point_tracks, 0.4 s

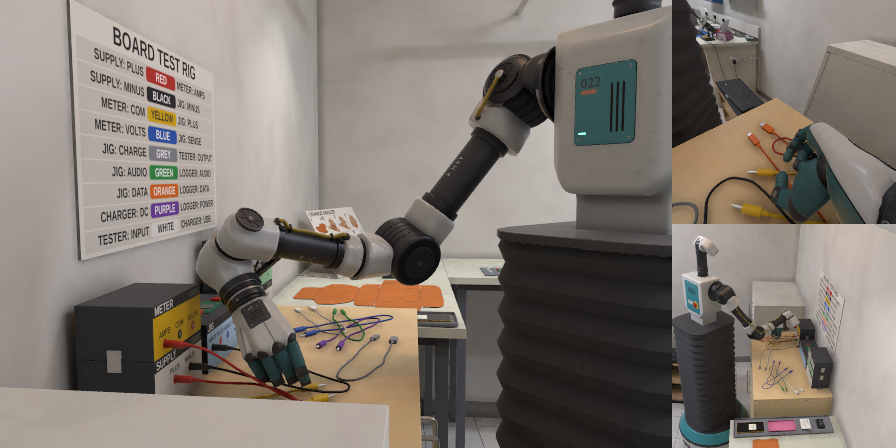R -47 229 816, 43 88 20, 28 8 -96, 6, tips 18 32 106, 18 62 108, 6 43 74, -10 40 66, -21 39 60. Base. Camera 1198, -1 -100 -8
0: (264.7, 310.6, 0.793)
1: (300.3, 378.3, 0.828)
2: (304.3, 384.4, 0.804)
3: (0.018, 0.032, 0.106)
4: (0.018, 0.062, 0.108)
5: (0.006, 0.043, 0.074)
6: (-0.010, 0.040, 0.066)
7: (-0.021, 0.039, 0.060)
base: (0.000, 0.000, 0.000)

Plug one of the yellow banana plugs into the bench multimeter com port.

0: (281.4, 328.9, 0.799)
1: (314.8, 394.5, 0.838)
2: (320.7, 402.0, 0.810)
3: (0.018, 0.029, 0.106)
4: (0.017, 0.065, 0.108)
5: (0.006, 0.044, 0.074)
